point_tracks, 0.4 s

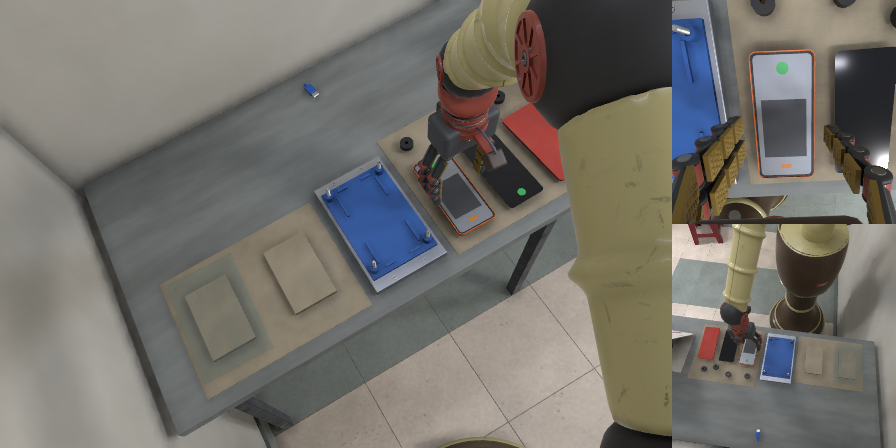R 202 -79 933, 13 43 89, 88 -47 10, 81. Base. Camera 900, -13 -42 -90
0: (460.1, 135.6, 0.825)
1: (428.9, 190.0, 0.927)
2: (480.1, 162.5, 0.938)
base: (0.000, 0.000, 0.000)

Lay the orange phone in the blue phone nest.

0: (457.0, 147.3, 0.860)
1: (427.1, 198.4, 0.962)
2: (476.8, 172.0, 0.972)
